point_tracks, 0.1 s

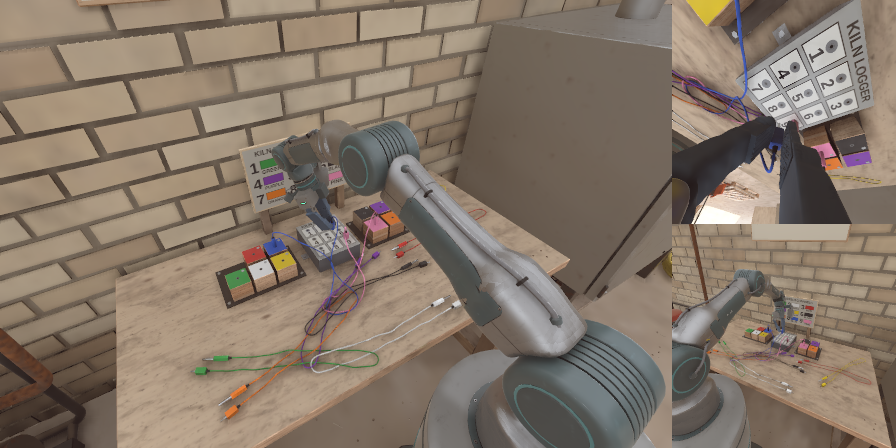R -20 -3 977, 42 75 52, 30 -65 70, 12. Base. Camera 760, -3 -77 -64
0: (310.9, 191.0, 0.915)
1: (327.0, 225.6, 0.966)
2: (330.3, 218.7, 0.989)
base: (0.000, 0.000, 0.000)

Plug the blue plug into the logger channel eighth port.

0: (311.7, 197.0, 0.929)
1: (327.8, 229.5, 0.984)
2: (329.9, 225.3, 0.998)
